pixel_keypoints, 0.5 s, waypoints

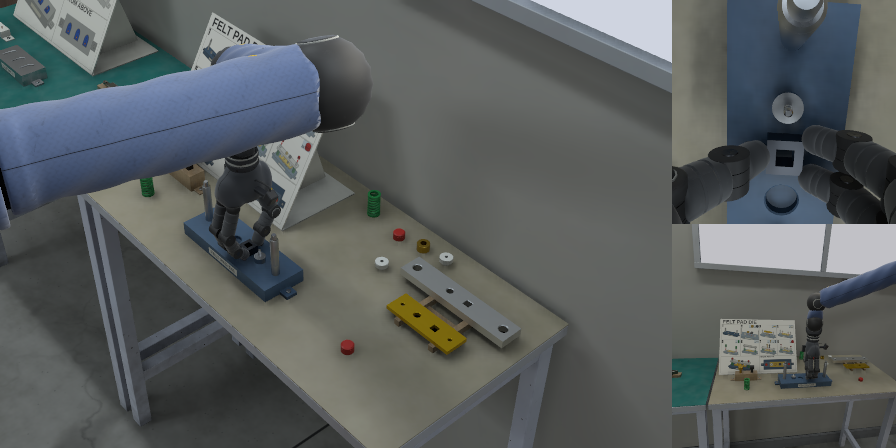R -164 32 1823, 0 78 62, -76 41 -51, 21, tips 0 -22 177, 15 22 178, -15 22 179. Base. Camera 1221, 0 -78 -63

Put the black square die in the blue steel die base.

R408447500423517501401532499t500495500i500505500m500505500
